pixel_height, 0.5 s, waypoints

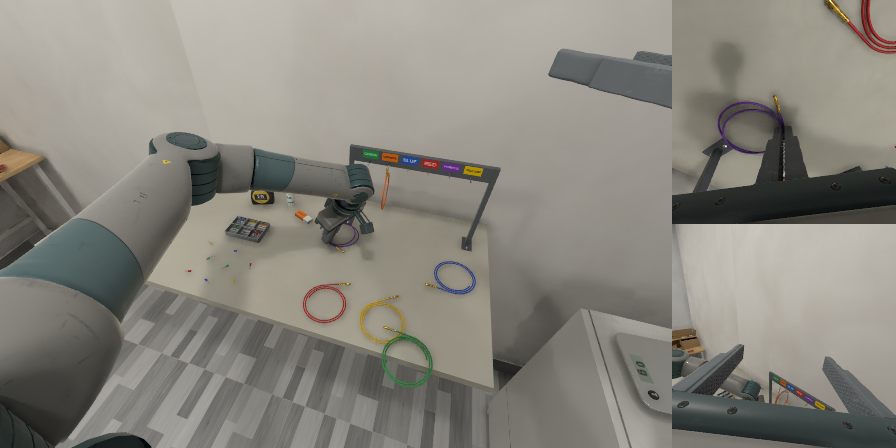R 286 99 351, -41 7 91, 91 12 41, 128. L -25 638 627, -27 93 27, -72 -1 -70, 4. Camera 654, 0 68 73, 100 0 0

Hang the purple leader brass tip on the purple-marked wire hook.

R608064554500500500500 L326222073500500500498
